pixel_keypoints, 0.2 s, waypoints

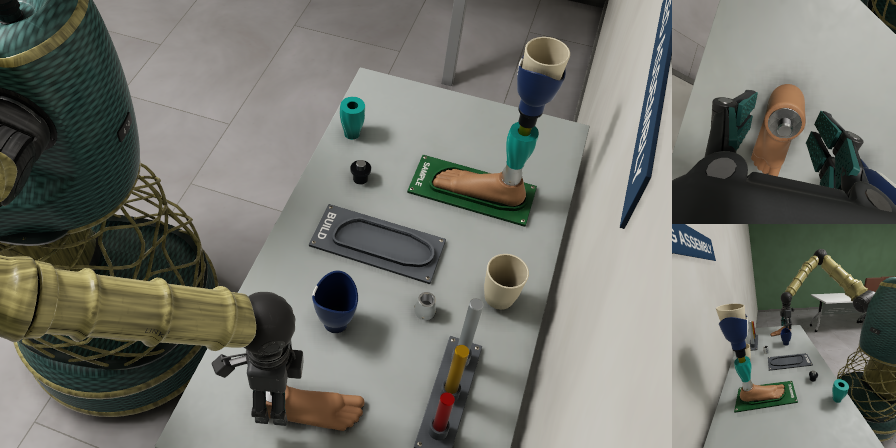R -100 276 1210, 0 60 80, 10 -79 60, 76. Base. Camera 1192, 0 -60 -80

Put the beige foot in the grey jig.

R433705508434795508443714507 B500500500
